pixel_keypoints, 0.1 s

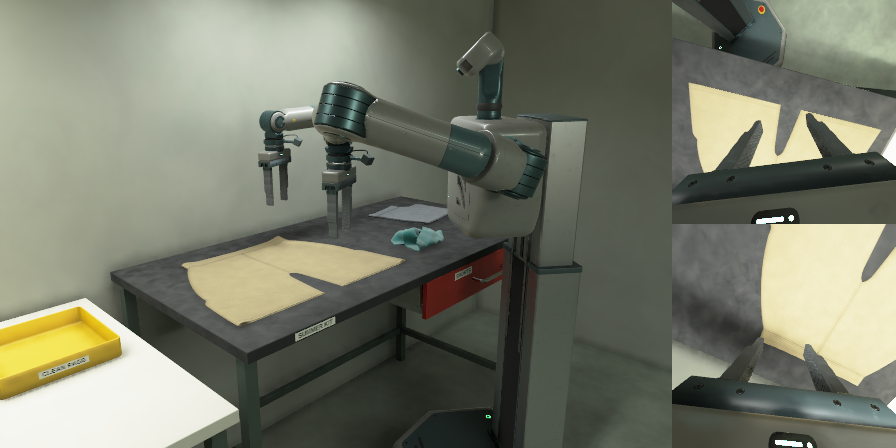R -198 -84 1805, 2 96 27, -46 25 -86, 75. L 12 14 1442, 2 96 26, -39 25 -89, 81. Base. Camera 1432, -2 -96 -27

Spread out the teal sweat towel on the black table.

R440419512449467509434475516 L516446539509515544523502534 B500500500
